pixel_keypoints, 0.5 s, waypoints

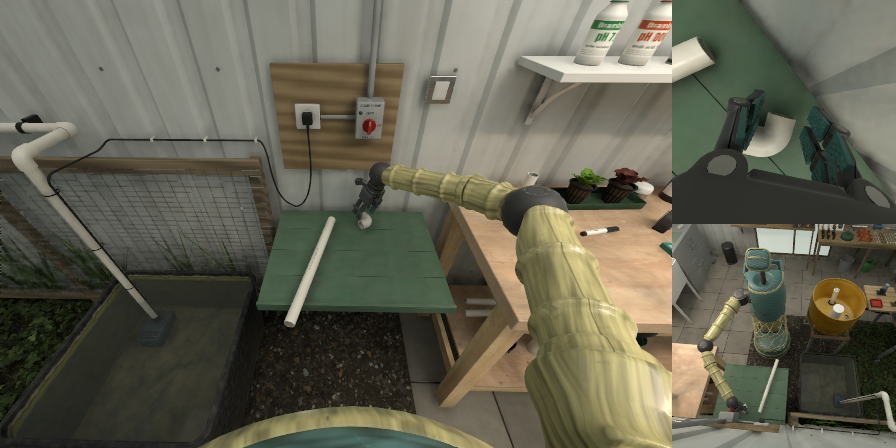R 118 -58 1143, -19 51 84, 84 -36 41, 58. Base. Head -9 41. Camera 1496, 0 -75 -66

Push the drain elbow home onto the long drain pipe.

R533459519518488518532479518 B500500500 E500500
